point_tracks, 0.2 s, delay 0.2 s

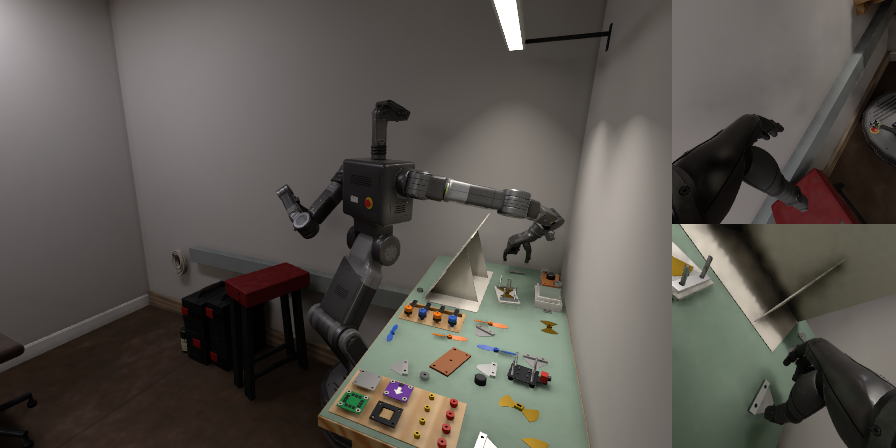R 774 153 1556, 7 88 47, -95 -8 29, 46, tips 15 4 125, 15 87 126, 6 44 74, -10 40 66, -22 39 59. L -166 18 1942, 0 97 25, -84 14 -53, 96, tips 15 12 123, 21 -106 124, 4 -106 125, -13 -107 122, -28 -104 102. Base. Camera 1463, 0 -97 -25
0: (519.2, 234.2, 1.501)
1: (523.0, 259.2, 1.547)
2: (506.1, 257.6, 1.566)
3: (0.015, 0.004, 0.125)
4: (0.015, 0.087, 0.126)
5: (0.006, 0.044, 0.074)
6: (-0.010, 0.040, 0.066)
7: (-0.022, 0.039, 0.059)
10: (303.7, 204.4, 1.912)
11: (294.5, 227.8, 1.911)
12: (313.6, 224.7, 1.972)
13: (0.015, 0.012, 0.123)
14: (0.021, -0.106, 0.124)
15: (0.004, -0.106, 0.125)
16: (-0.013, -0.107, 0.122)
17: (-0.028, -0.104, 0.102)
base: (0.000, 0.000, 0.000)

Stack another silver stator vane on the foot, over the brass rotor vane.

0: (521.2, 239.8, 1.515)
1: (525.6, 264.7, 1.557)
2: (509.0, 262.7, 1.581)
3: (0.015, 0.005, 0.125)
4: (0.015, 0.088, 0.126)
5: (0.007, 0.044, 0.074)
7: (-0.021, 0.039, 0.060)
10: (303.7, 204.4, 1.911)
11: (294.5, 227.8, 1.911)
12: (313.6, 224.8, 1.972)
